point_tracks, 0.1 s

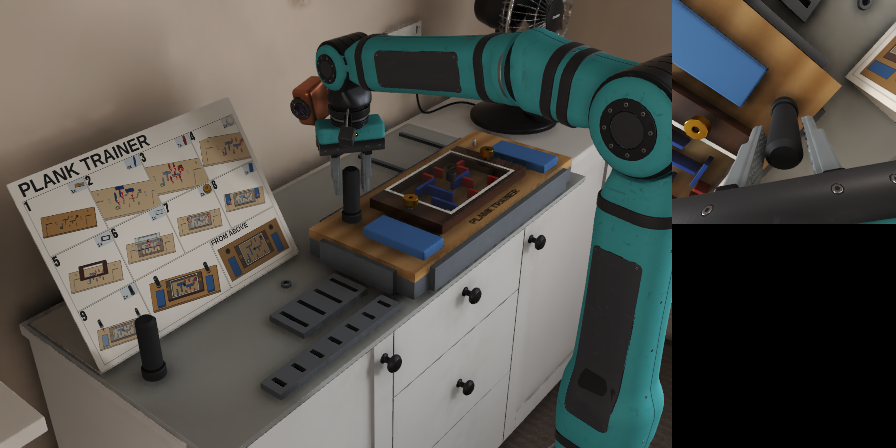R 27 -68 1421, 4 86 51, -98 12 -13, 38. Camera 792, -3 -86 -50
0: (348.5, 120.7, 1.360)
1: (366.7, 182.3, 1.425)
2: (334.0, 186.0, 1.418)

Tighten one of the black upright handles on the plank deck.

0: (348.7, 120.7, 1.361)
1: (362.8, 178.9, 1.438)
2: (337.9, 189.8, 1.405)
